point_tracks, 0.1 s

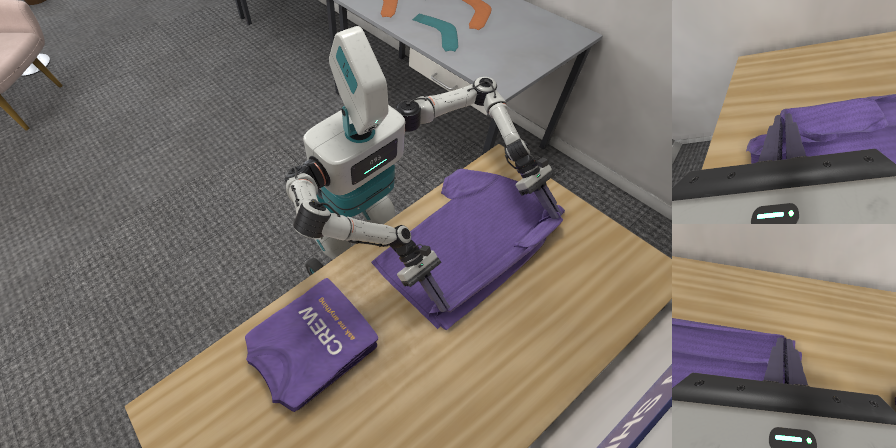R 332 254 1326, 55 83 7, -79 54 -29, 4. L 761 -34 1484, 54 84 7, -79 53 -30, 7. Base. Camera 2097, -8 -57 -82
0: (421.7, 273.2, 1.318)
1: (445.2, 302.9, 1.329)
2: (439.6, 307.5, 1.323)
10: (537.2, 183.9, 1.475)
11: (552.2, 215.2, 1.480)
12: (557.2, 211.2, 1.488)
base: (0.000, 0.000, 0.000)

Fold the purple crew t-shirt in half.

0: (421.6, 273.1, 1.318)
1: (444.8, 303.1, 1.329)
2: (439.8, 307.2, 1.323)
10: (537.1, 183.9, 1.475)
11: (552.2, 215.2, 1.480)
12: (557.0, 211.2, 1.488)
base: (0.000, 0.000, -0.001)
